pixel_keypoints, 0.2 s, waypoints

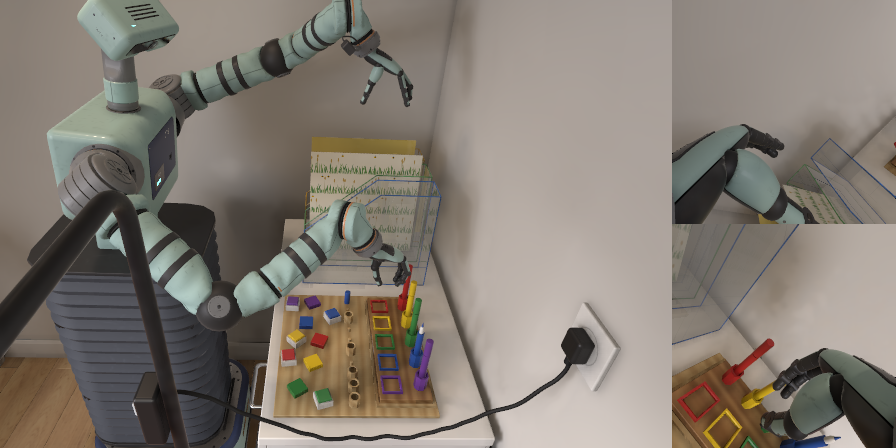R 117 127 1004, 1 84 54, 99 -8 11, 25, tips 13 21 105, 20 58 106, 6 59 106. L 112 -278 1017, -5 84 54, -100 -3 -5, 81, tips 13 10 103, 18 -89 104, 3 -90 105. Camera 799, 5 -84 -54

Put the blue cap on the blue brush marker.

R538522544525587539546582543t500500500i500500500m500500500 L554232500
